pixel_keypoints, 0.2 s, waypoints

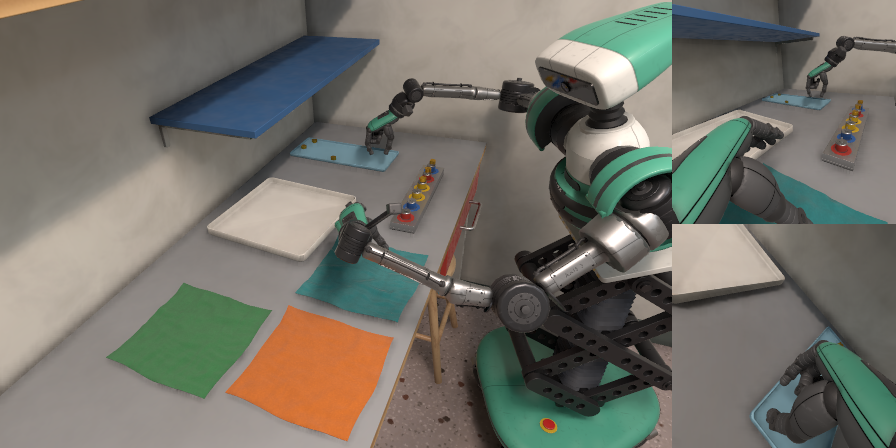R 140 -240 1558, 5 83 56, -99 -1 11, 19, tips 15 23 124, 15 70 126, 7 43 74, -10 40 66, -21 39 60. L 87 9 1129, 46 30 84, 44 74 -51, 96, tips 15 12 123, 21 -106 124, 4 -106 125, -12 -107 122, -28 -104 102. Base. Camera 760, -5 -83 -56

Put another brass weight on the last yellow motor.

R510334544518385539505383545t500500500i500500500m500500500r500501500l500500500 L514480500547532500524478500 B500500500
